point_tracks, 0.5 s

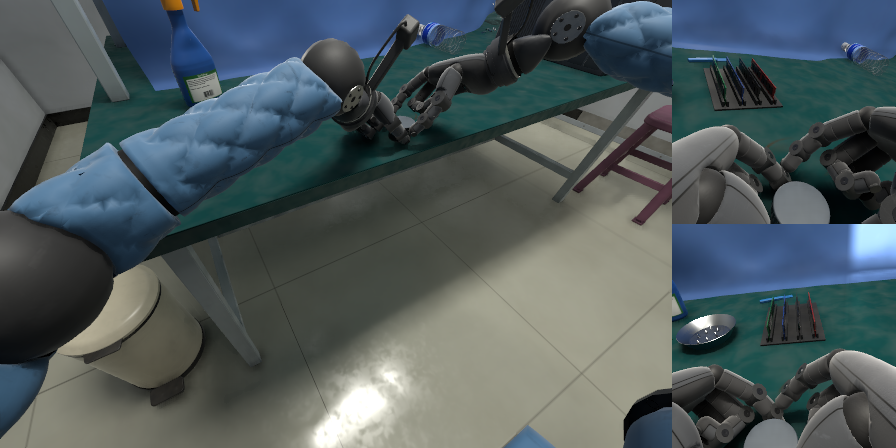R 125 -184 464, -63 67 39, -23 -64 73, 39, tips 17 9 124, 27 86 125, 6 44 74, -13 40 66. L 106 -166 473, 71 33 63, 35 61 -71, 19, tips 16 -21 123, 26 -69 125, 6 -45 63, -14 -42 56. Camera 243, 0 -69 -73
0: (462.3, 55.2, 0.417)
1: (414.1, 124.2, 0.442)
2: (399.5, 112.4, 0.485)
3: (0.017, 0.009, 0.124)
4: (0.027, 0.086, 0.125)
5: (0.006, 0.044, 0.074)
6: (-0.013, 0.040, 0.066)
10: (349.0, 86.3, 0.398)
11: (399.8, 134.3, 0.459)
12: (388.7, 126.5, 0.487)
13: (0.016, -0.021, 0.123)
14: (0.026, -0.069, 0.125)
15: (0.006, -0.045, 0.063)
16: (-0.014, -0.042, 0.056)

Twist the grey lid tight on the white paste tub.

0: (462.5, 41.9, 0.404)
1: (415.6, 116.3, 0.433)
2: (400.4, 105.1, 0.475)
3: (0.017, 0.010, 0.124)
4: (0.027, 0.083, 0.126)
10: (349.5, 87.1, 0.398)
11: (397.7, 133.4, 0.465)
12: (390.9, 128.5, 0.482)
13: (0.023, -0.058, 0.109)
14: (0.023, -0.033, 0.108)
16: (-0.013, -0.042, 0.056)
